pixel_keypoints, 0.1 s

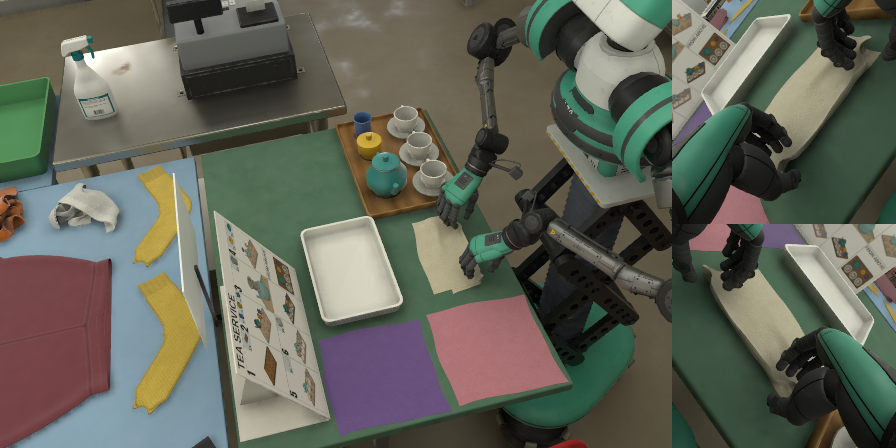R 323 -12 1689, 8 69 72, -80 48 -37, 29, tips 15 25 124, 21 69 125, 4 69 125, -13 70 122, -28 72 109. L 353 104 1577, 6 68 73, 98 10 -17, 29, tips 15 -25 124, 21 -69 125, 4 -69 126, -13 -70 121, -27 -72 110. Base. Camera 1282, -7 -68 -73

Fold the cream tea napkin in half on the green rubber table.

R625443501630484501615501500t500500500i500500500m500500500r500501500l500500500 L649514500656565500632561501t500499500i500500500m500500500r500500500l500500500 B500500500
